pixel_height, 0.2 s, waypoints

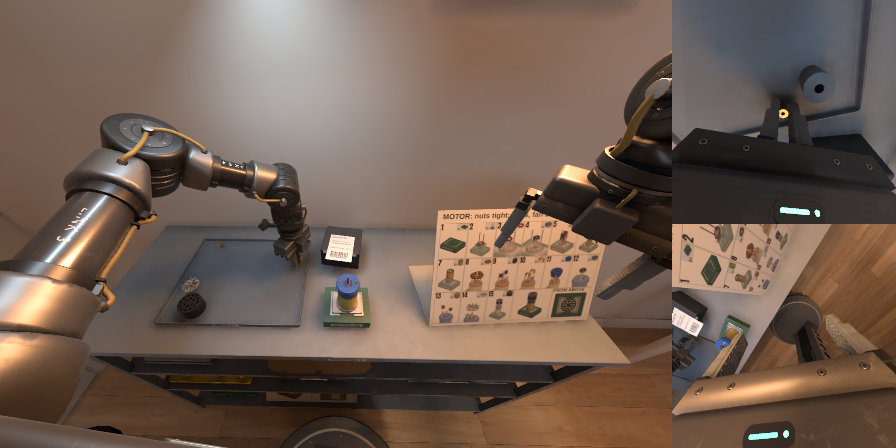R 299 249 195, 0 100 0, 70 0 -71, 110. L -124 562 443, 0 100 0, 49 0 87, 13. Base. Camera 588, 0 68 74, 100 0 0

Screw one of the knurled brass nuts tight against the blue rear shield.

R549261339 L301252091500525500487
